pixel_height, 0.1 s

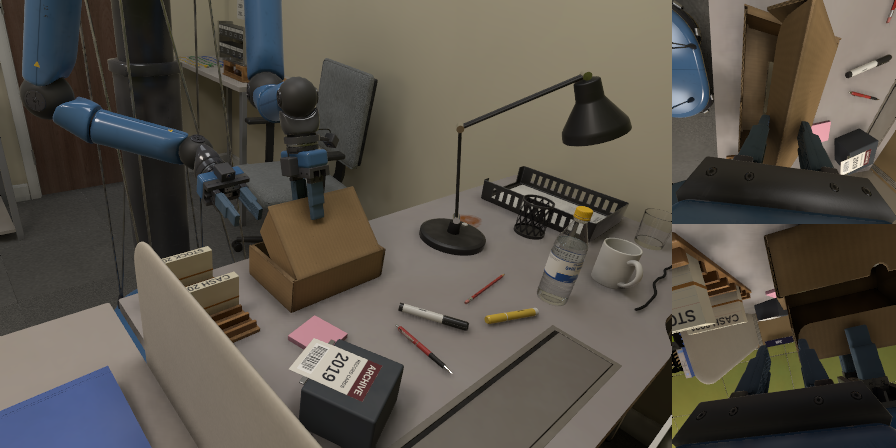R -138 424 824, 62 26 -74, 78 -4 63, 40. L -14 417 847, 18 96 -22, 61 -28 -74, 41. Base. Camera 566, 4 46 89, 100 -10 0

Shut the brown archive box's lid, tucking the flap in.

R241214154512509494500 L304216130497500497499 B500500500
